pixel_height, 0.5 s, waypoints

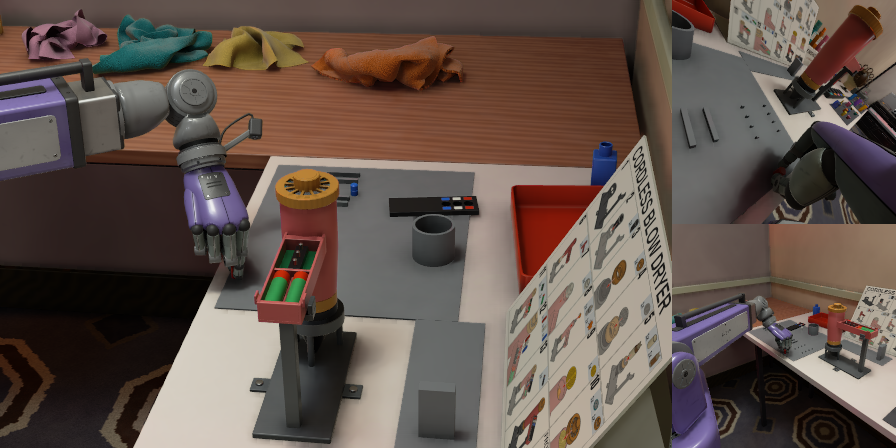R -164 778 1279, 0 100 0, 36 0 -93, 0, tips 16 39 121, 16 61 122, 6 35 83, -8 30 73, -17 31 65. Base. Camera 795, -2 49 87, 100 4 0

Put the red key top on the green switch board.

R233256032t500507497i500494498m501498493r500499493l501500495 B500500500
